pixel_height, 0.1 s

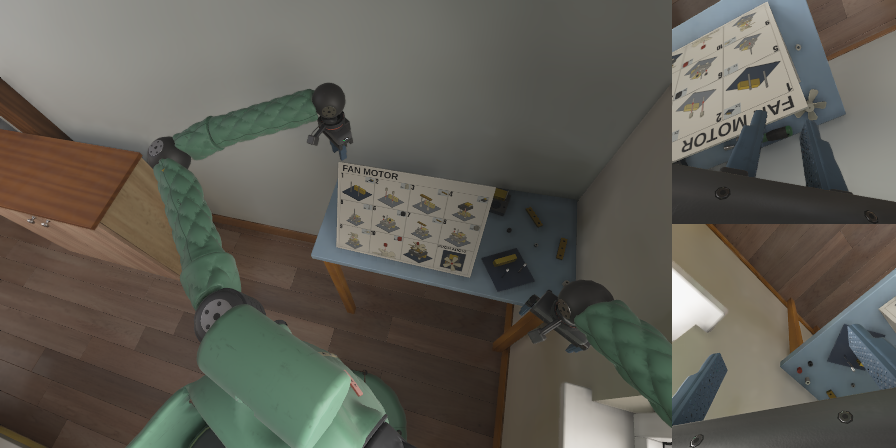R 358 945 196, 0 100 0, -68 0 74, 110. L -126 895 742, -1 100 -1, -57 0 82, 32. Base. Camera 1296, -13 87 48, 99 15 0

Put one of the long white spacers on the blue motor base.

R546328351500500500500 L327159366503516497500
